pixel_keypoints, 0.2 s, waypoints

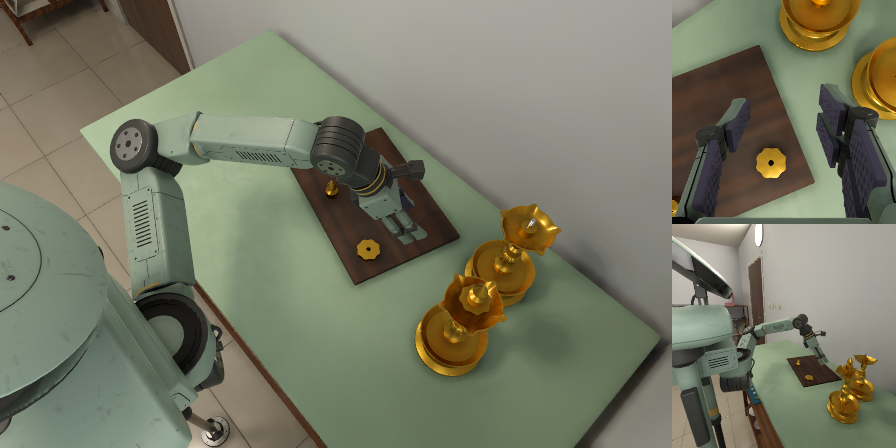R 134 -10 865, 54 41 74, 7 85 -52, 58. Base. Camera 901, -1 -52 -85

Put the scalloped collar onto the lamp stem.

R523456542547476541553527543 B500500500
